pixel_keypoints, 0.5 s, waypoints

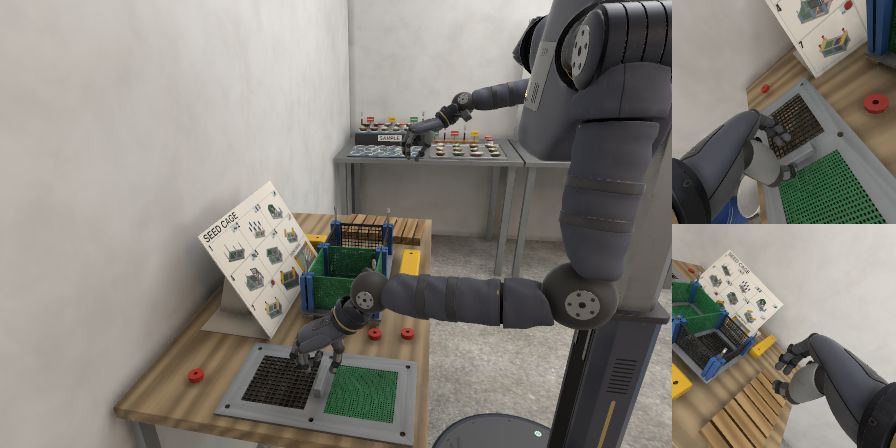R 250 -220 1335, -26 89 37, -96 -21 -18, 14, tips 15 32 125, 24 61 125, 6 61 125, -10 40 66, -22 39 60. L -32 285 826, 3 91 40, 98 6 -21, 35, tips 15 -22 124, 24 -72 126, 7 -72 125, -10 -40 66, -21 -39 60. Base. Camera 647, -3 -92 -40

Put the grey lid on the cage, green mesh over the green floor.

R588343500579398499573396501t500501500i500500500m500499500r500500500l500500500 L481658517494731518475727514t500493500i500510500m500509500r500500501l499500500 B500500499
